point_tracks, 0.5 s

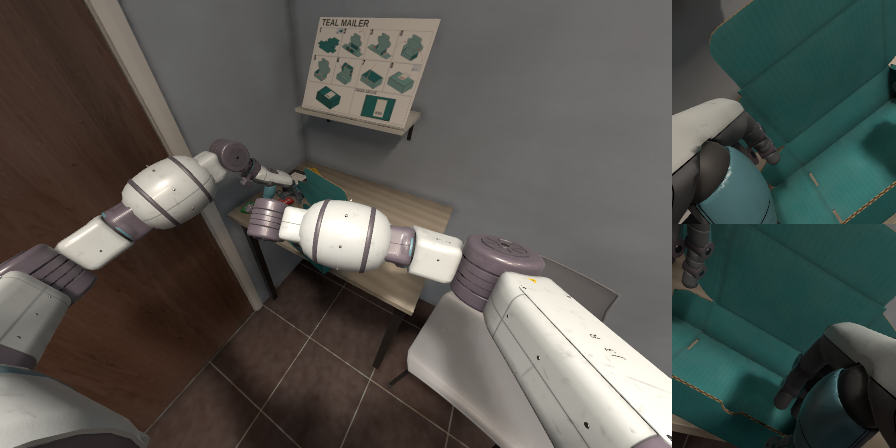R -79 69 719, -2 66 75, 72 -51 47, 29, tips 21 33 153, 30 82 155, 6 83 155. L -185 -64 805, 1 73 69, -81 41 -43, 67, tips 21 1 154, 21 -118 154, 9 -54 93. Base. Head 18 44. Camera 1425, 0 -72 -69
0: (307.7, 219.3, 0.629)
1: (304.5, 248.8, 0.707)
2: (316.3, 240.4, 0.730)
3: (0.021, 0.033, 0.153)
4: (0.030, 0.082, 0.155)
5: (0.006, 0.083, 0.155)
10: (277.4, 176.1, 0.723)
11: (272.3, 209.8, 0.787)
12: (294.1, 200.7, 0.824)
13: (0.021, 0.001, 0.154)
14: (0.021, -0.118, 0.154)
15: (0.009, -0.054, 0.093)
base: (0.000, 0.000, 0.000)
head: (0.306, 0.764)

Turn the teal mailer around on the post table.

0: (308.1, 224.0, 0.642)
1: (305.1, 252.0, 0.722)
2: (315.5, 244.4, 0.743)
3: (0.021, 0.035, 0.153)
4: (0.030, 0.081, 0.155)
5: (0.006, 0.081, 0.154)
